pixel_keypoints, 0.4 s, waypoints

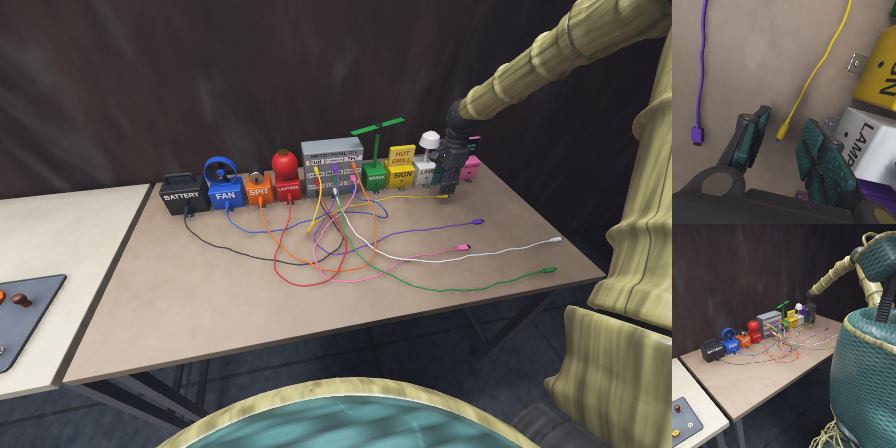R 355 -130 889, 4 71 70, -16 -69 70, 45. Base. Head -13 44. Camera 590, 0 -71 -70

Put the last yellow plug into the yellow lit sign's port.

R608410544602461548597449531 B500500500
